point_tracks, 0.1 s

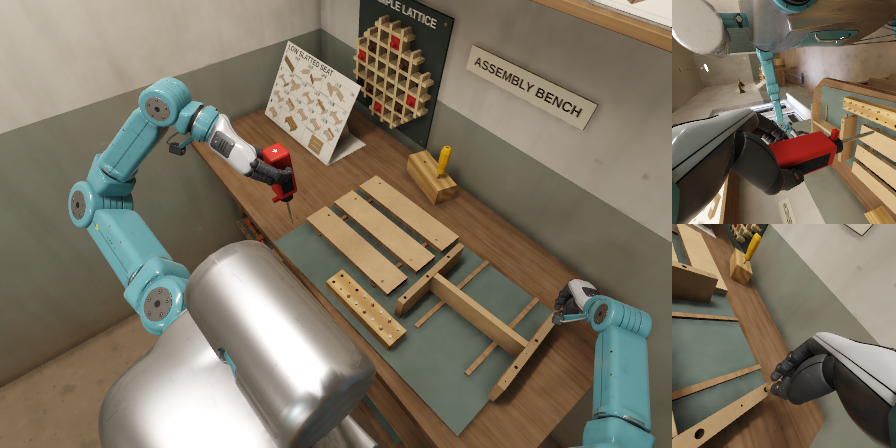R 531 201 914, 3 57 82, 32 -78 53, 0, tips 15 39 124, 24 53 126, 6 52 125. L -112 -112 757, 68 8 73, -51 -66 55, 36, tips 16 -21 124, 23 -72 126, 7 -71 125. Base. Camera 959, 0 -64 -77
0: (587.6, 286.1, 0.816)
1: (561.7, 312.5, 0.909)
2: (561.8, 304.8, 0.920)
3: (0.015, 0.039, 0.124)
4: (0.024, 0.053, 0.126)
5: (0.006, 0.052, 0.125)
10: (222.2, 151.9, 0.669)
11: (271.2, 157.3, 0.772)
12: (283.6, 173.8, 0.741)
13: (0.016, -0.021, 0.124)
14: (0.023, -0.072, 0.126)
15: (0.007, -0.071, 0.125)
base: (0.000, 0.000, 0.000)

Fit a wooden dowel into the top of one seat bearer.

0: (587.5, 286.9, 0.816)
1: (561.4, 312.7, 0.909)
2: (561.5, 305.0, 0.920)
3: (0.015, 0.043, 0.123)
4: (0.023, 0.051, 0.125)
5: (0.006, 0.051, 0.125)
10: (222.1, 151.7, 0.669)
11: (272.7, 159.3, 0.768)
12: (281.7, 171.2, 0.745)
13: (0.020, -0.057, 0.111)
14: (0.021, -0.052, 0.120)
15: (0.006, -0.053, 0.118)
